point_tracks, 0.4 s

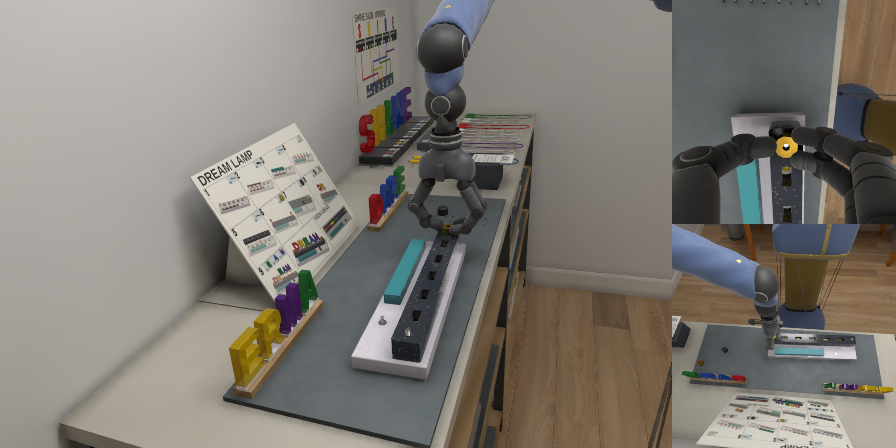R 231 12 1094, 10 92 38, 90 8 -43, 16, tips 0 -20 159, 15 18 160, -15 19 160. Base. Camera 1392, -9 -92 -39
0: (445.4, 173.7, 1.048)
1: (437.8, 228.2, 1.101)
2: (454.9, 229.7, 1.086)
3: (0.000, -0.020, 0.159)
4: (0.015, 0.018, 0.160)
5: (-0.015, 0.019, 0.160)
base: (0.000, 0.000, 0.000)

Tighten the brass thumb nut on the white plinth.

0: (445.3, 173.8, 1.047)
1: (440.8, 229.2, 1.095)
2: (450.9, 229.0, 1.091)
3: (0.000, -0.001, 0.147)
4: (0.015, 0.002, 0.151)
5: (-0.015, 0.002, 0.151)
